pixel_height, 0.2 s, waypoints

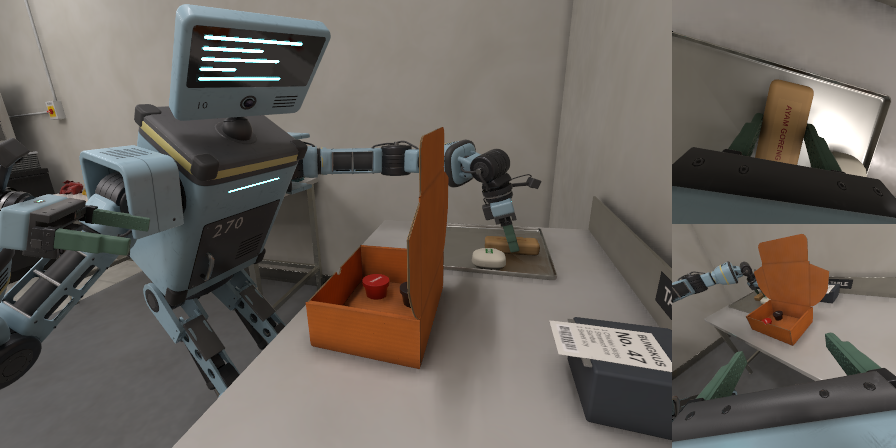R -295 134 457, 90 34 27, 30 -4 -95, 110. L 430 347 845, 28 95 -11, -36 0 -93, 55. Base. Camera 376, -2 30 95, 100 8 0

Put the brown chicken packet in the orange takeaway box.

R130233242 L512234048500500500496
